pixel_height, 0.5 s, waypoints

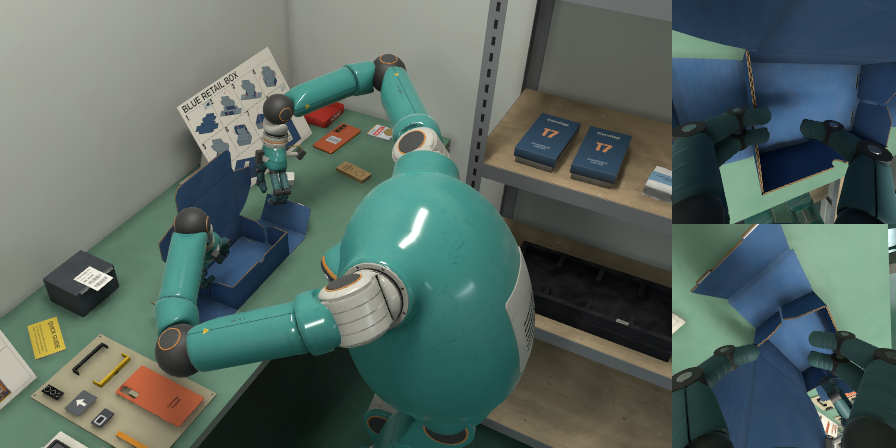R -173 1061 1405, -14 97 -17, 49 -8 -87, 48, tips 0 -34 129, 12 32 131, -12 31 130. L -293 1132 1219, 3 92 40, 53 -36 77, 29, tips 0 25 130, 12 -20 129, -12 -22 130. Base. Camera 1201, 0 63 78, 100 1 0

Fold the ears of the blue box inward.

R277188136516403515501t500500500i500500500m500500500 L215274056500499497512t500501500i500483507m500492504 B500500500
